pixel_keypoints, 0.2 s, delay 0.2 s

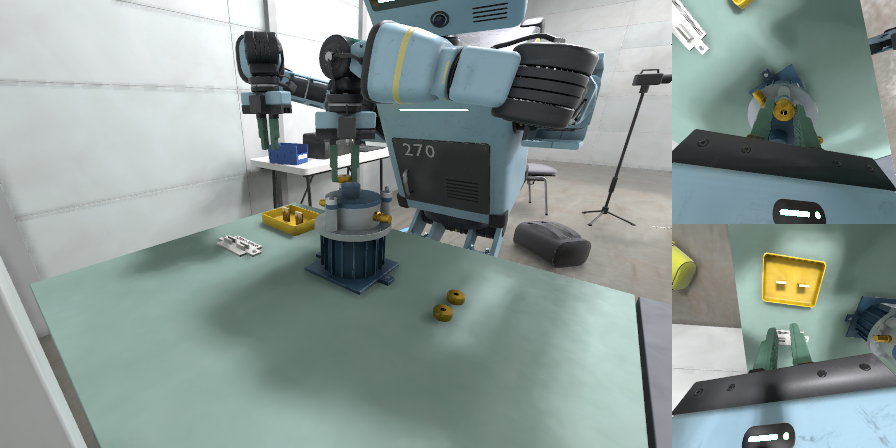R -164 -197 761, 1 93 37, 92 13 -37, 18. L 17 -98 618, 0 93 37, 100 -3 7, 28. Base. Camera 311, -1 -93 -36

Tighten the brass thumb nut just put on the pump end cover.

R429303500 L508332500515429474500424525 B500500500
